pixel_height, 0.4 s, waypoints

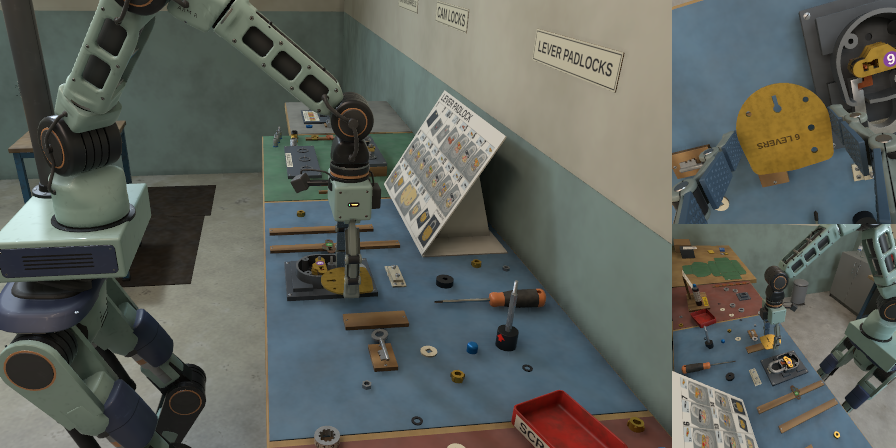R 27 510 878, 0 100 0, -13 0 99, 89. Base. Camera 590, 1 43 90, 100 -1 0

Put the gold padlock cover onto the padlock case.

R324251079500499501494 B500500500
